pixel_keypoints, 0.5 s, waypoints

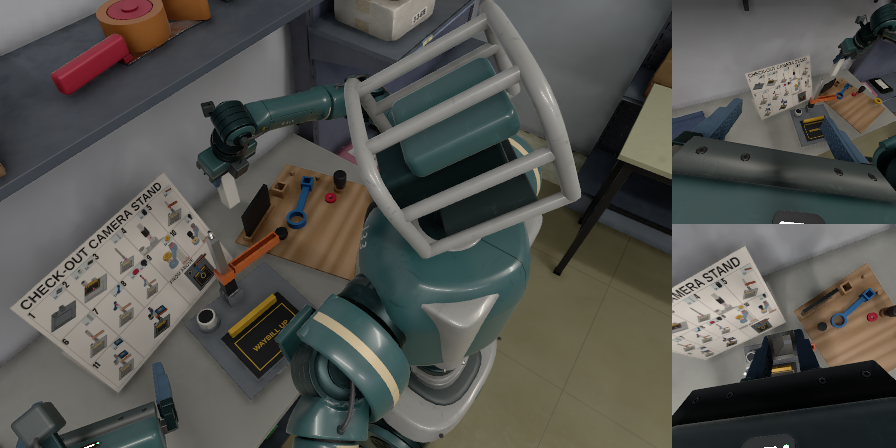R -240 -102 966, -30 34 89, 67 -58 46, 29. L -256 187 496, -42 -28 87, 90 -24 36, 110. Base. Camera 1039, -1 -62 -78

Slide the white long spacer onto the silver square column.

R361421381351472397369453395 L262869499 B500500500
